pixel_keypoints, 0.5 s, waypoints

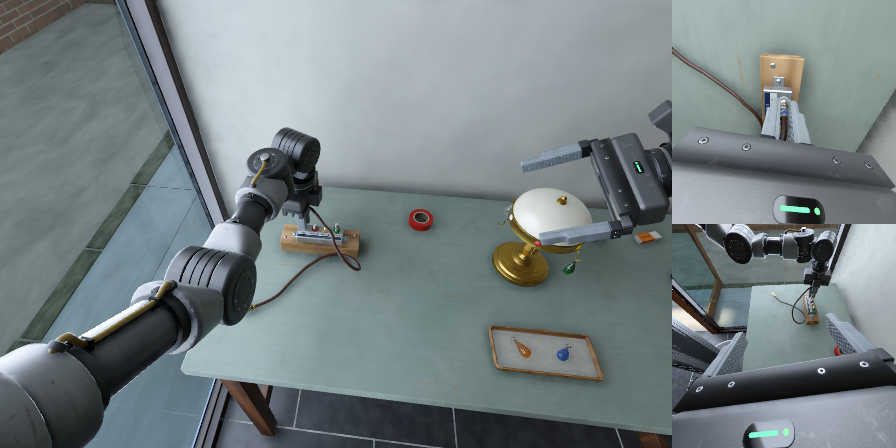R 283 -35 494, -86 21 47, 6 -87 49, 110. L -76 -6 843, 0 66 76, 27 -73 63, 11. Camera 711, 0 -65 -76

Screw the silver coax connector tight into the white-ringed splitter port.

R811426499 L463439499472494489462496509
